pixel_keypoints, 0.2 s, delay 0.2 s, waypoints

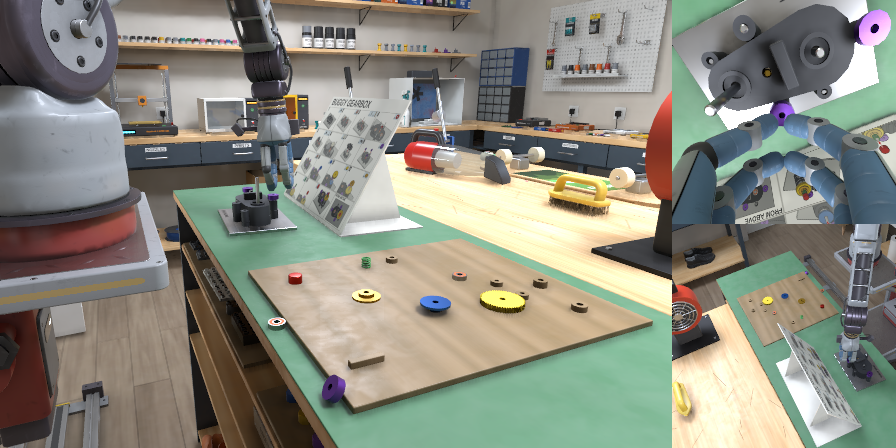R -121 -89 1066, 8 95 29, 3 -29 96, 4, tips 19 -12 145, 18 8 144, -18 7 144, -18 -8 144. Base. Camera 289, 0 -96 -27

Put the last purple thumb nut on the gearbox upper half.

R438336493443423488445418499t500496502i500508503m500509503r500492503
